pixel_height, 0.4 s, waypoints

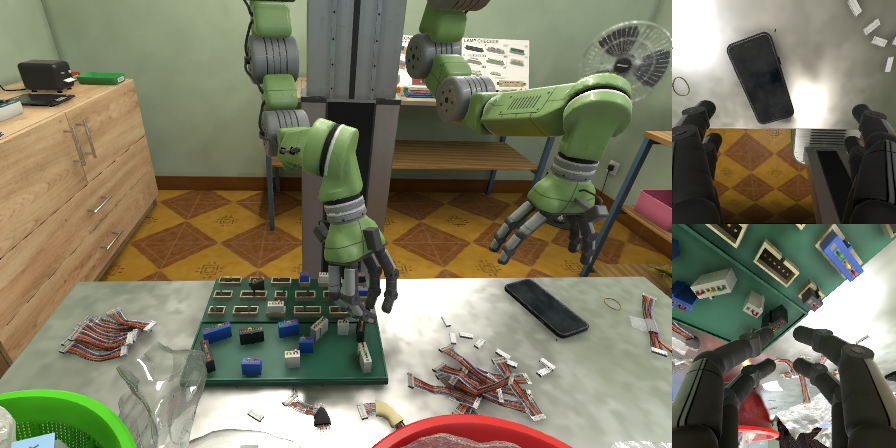R 72 418 443, 28 91 -29, 73 -1 68, 18, tips 18 -17 147, 18 17 147, -18 17 146, -18 -17 147. L 380 373 550, 0 100 0, -100 0 -5, 126, tips 18 74 147, 18 -74 147, -18 -74 147, -18 74 147. Base. Camera 490, 2 51 86, 100 -4 0

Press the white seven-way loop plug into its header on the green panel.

R369343070500561500500t500499500i500501500m500501500r500500500 L539251116500500500500 B500500500
